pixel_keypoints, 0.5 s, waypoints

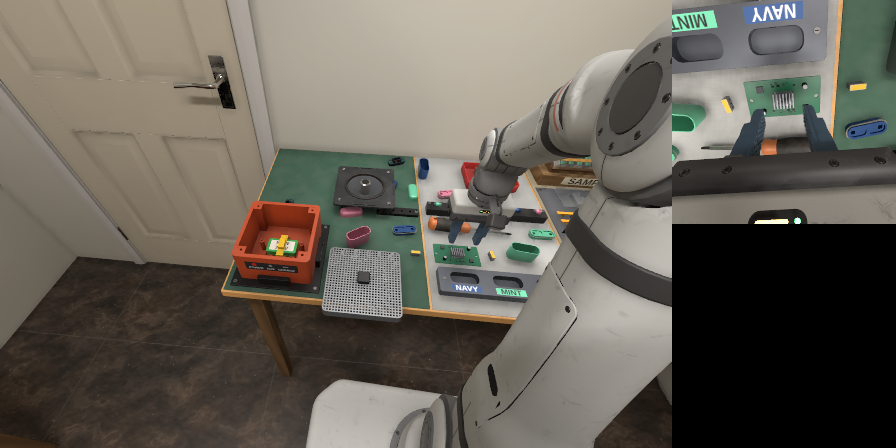R 283 30 666, 0 67 74, -99 -8 7, 42. Base. Head 8 48. Camera 579, 0 -67 -74

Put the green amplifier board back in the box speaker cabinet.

R637486563634541555606537555 B500500500
